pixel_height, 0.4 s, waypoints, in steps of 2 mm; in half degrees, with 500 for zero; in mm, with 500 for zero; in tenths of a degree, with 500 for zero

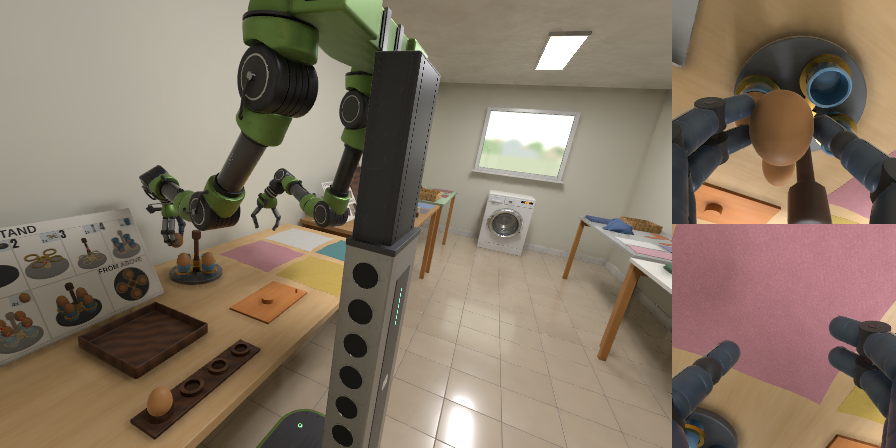R -276 423 1404, 0 100 0, 100 0 5, 61, tips 0 -39 145, 12 39 147, -12 38 146. L -535 417 1099, 12 99 -1, 0 1 100, 37, tips 0 27 145, 12 -28 146, -12 -27 146. Base. Camera 1381, 3 26 97, 99 -11 0

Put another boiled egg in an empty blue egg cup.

R265225479500500500501t500500500i500500500m500500500 L183242467501515498486t500495498i500505499m500504499 B500500500
